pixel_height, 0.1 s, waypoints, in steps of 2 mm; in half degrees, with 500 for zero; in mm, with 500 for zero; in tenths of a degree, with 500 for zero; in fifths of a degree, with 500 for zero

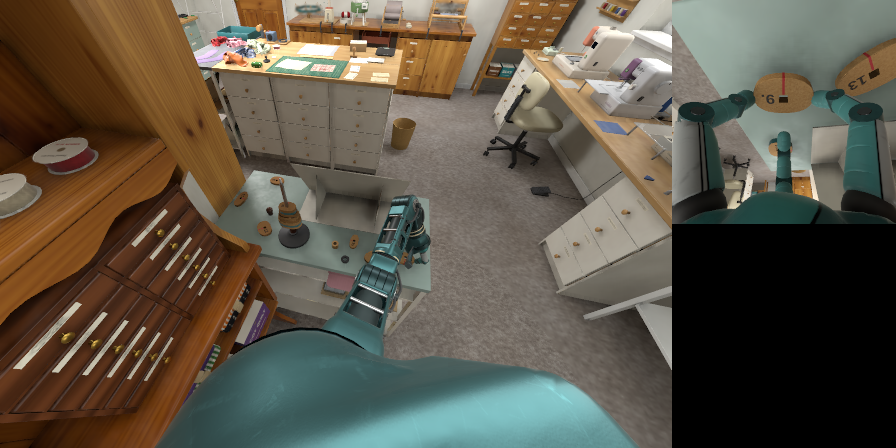R 262 712 425, 8 98 19, -63 -10 77, 68, tips 0 -46 152, 38 22 152, -31 18 151. Base. Head -24 52. Camera 1541, 0 79 61, 100 0 0

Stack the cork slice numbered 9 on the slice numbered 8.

R407249419500500500485t500506499i493496499m499500500 B500500501 E501500
